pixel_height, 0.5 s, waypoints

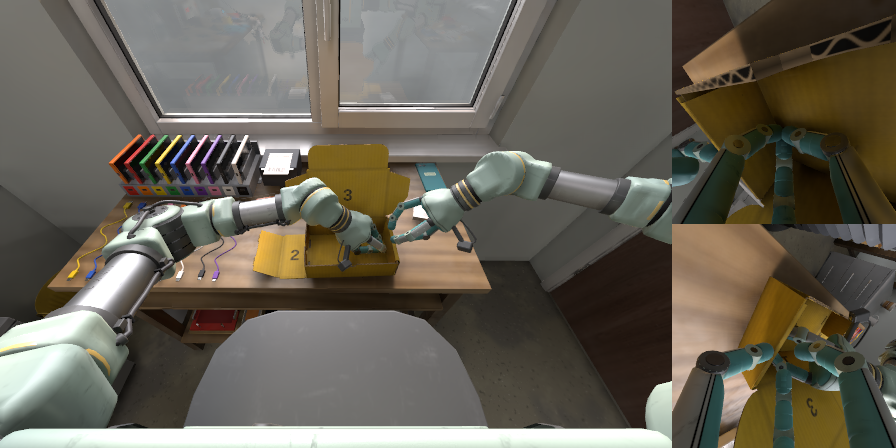R 146 450 358, -68 73 -1, -73 -68 0, 27, tips 0 -21 146, 18 11 146, -19 10 146. L 109 518 367, 64 76 7, -74 64 -21, 0, tips 0 6 145, 6 -6 148, -8 -4 148. Base. Head 0 49. Camera 536, 0 76 65, 100 0 0

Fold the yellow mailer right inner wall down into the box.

R396236070501497504492t500504499i493496498m506497498 L375245028499499504525t500483489i473517477m528517477
